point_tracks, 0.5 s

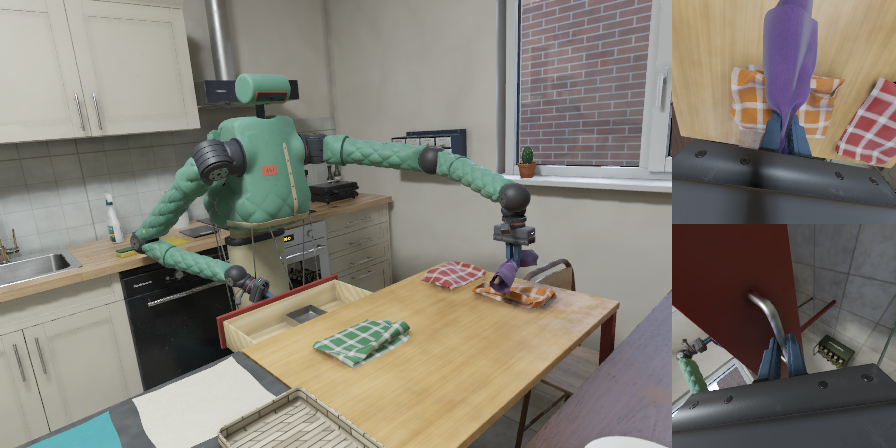R -221 312 1649, 84 51 -18, -30 72 62, 10. L 547 124 1311, 8 97 23, -62 -13 77, 11. Base. Camera 707, -8 -97 -23
0: (253.0, 286.9, 1.670)
1: (278.8, 301.1, 1.640)
2: (277.1, 305.7, 1.658)
10: (513.0, 225.3, 1.284)
11: (507.8, 262.0, 1.323)
12: (517.2, 264.0, 1.299)
base: (0.000, 0.000, 0.000)

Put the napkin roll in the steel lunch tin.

0: (250.7, 286.0, 1.681)
1: (276.0, 300.9, 1.653)
2: (274.9, 304.0, 1.666)
10: (512.9, 225.3, 1.284)
11: (508.2, 262.1, 1.322)
12: (516.8, 263.9, 1.300)
